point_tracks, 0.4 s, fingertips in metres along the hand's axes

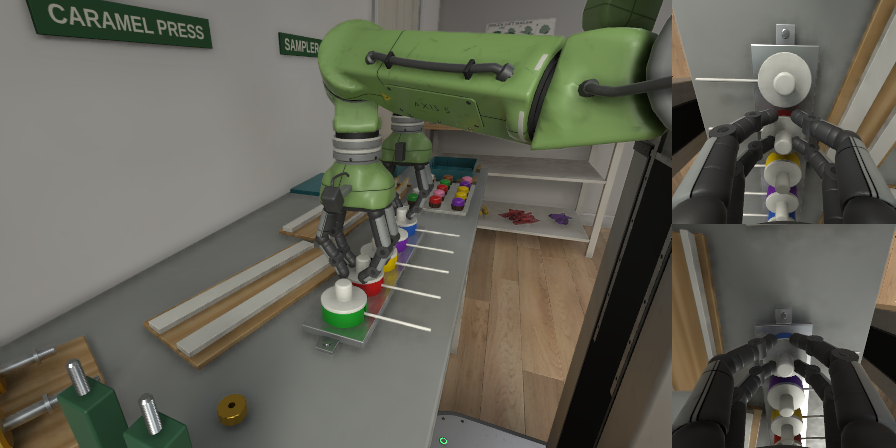R 136 -34 694, 3 92 38, 91 13 -40, 13, tips 18 -15 147, 18 14 147, -18 17 149, -18 -15 148. L 32 58 486, 3 92 38, -91 -13 40, 13, tips 18 15 146, 18 -14 147, -18 -16 149, -18 16 148. Base. Camera 298, -3 -92 -39
0: (405.5, 145.8, 0.648)
1: (394.9, 205.3, 0.701)
2: (411.0, 207.2, 0.688)
3 thumb: (0.018, -0.015, 0.147)
4 index: (0.018, 0.014, 0.147)
5 middle: (-0.018, 0.017, 0.149)
6 ring: (-0.018, -0.015, 0.148)
10: (356.7, 181.0, 0.440)
11: (346.8, 262.0, 0.492)
12: (368.7, 266.2, 0.479)
13 thumb: (0.018, 0.015, 0.146)
14 index: (0.018, -0.014, 0.147)
15 middle: (-0.018, -0.016, 0.149)
16 ring: (-0.018, 0.016, 0.148)
base: (0.000, 0.000, 0.000)

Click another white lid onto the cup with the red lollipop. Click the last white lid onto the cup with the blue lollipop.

0: (405.8, 143.7, 0.647)
1: (394.4, 203.3, 0.701)
2: (411.3, 205.3, 0.687)
3 thumb: (0.018, -0.017, 0.147)
4 index: (0.018, 0.016, 0.147)
5 middle: (-0.018, 0.000, 0.141)
6 ring: (-0.018, -0.002, 0.141)
10: (357.1, 178.3, 0.439)
11: (346.2, 259.5, 0.492)
12: (369.4, 264.0, 0.478)
13 thumb: (0.018, 0.017, 0.147)
14 index: (0.018, -0.017, 0.147)
15 middle: (-0.018, 0.000, 0.141)
16 ring: (-0.018, 0.000, 0.141)
